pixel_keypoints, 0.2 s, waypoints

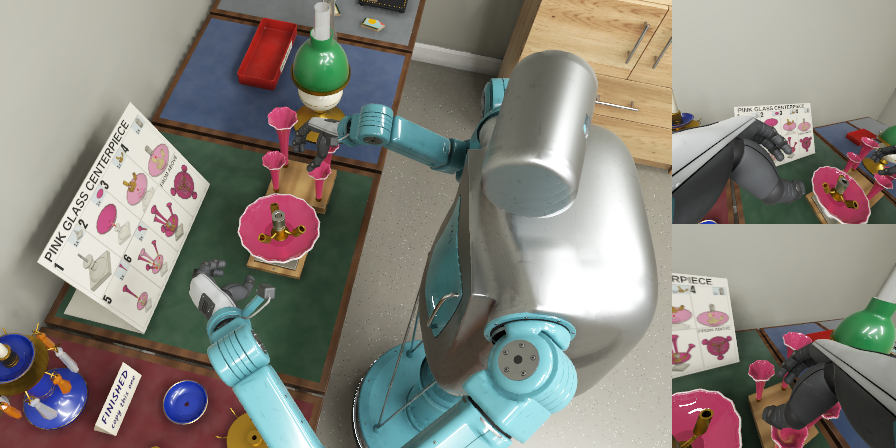R -70 -152 1404, -47 65 60, -45 -76 47, 44, tips 15 17 125, 24 76 125, 6 77 125. L -178 88 1071, 27 -25 93, 92 34 -18, 40, tips 15 -19 125, 24 -74 126, 6 -75 125. Base. Camera 1308, 4 -53 -85

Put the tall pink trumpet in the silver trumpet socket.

R508323524483396515472363518t500500500i500500500m500501501 L365612500412584500383566500t500500500i500500500m500500500
